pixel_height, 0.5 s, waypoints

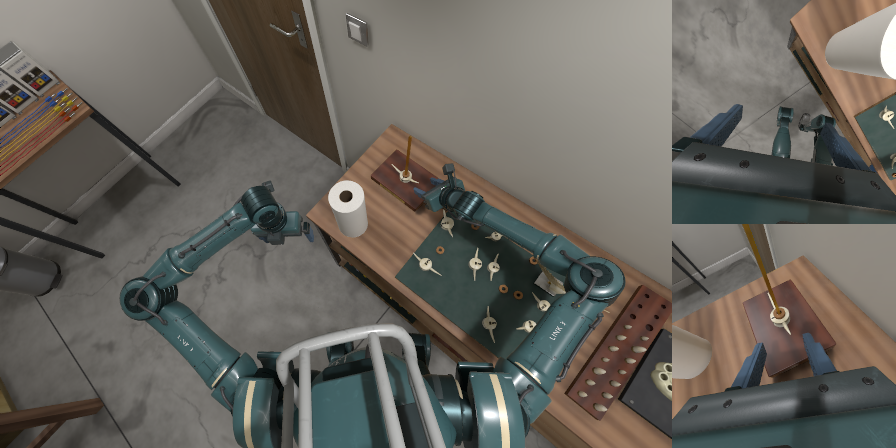R 150 931 482, -38 66 65, 86 1 50, 52. L -238 780 279, 0 100 0, 100 0 -3, 110. Base. Camera 1032, -13 92 37, 99 14 0

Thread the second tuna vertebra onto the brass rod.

R449217073499541500500 L288237252 B500500500
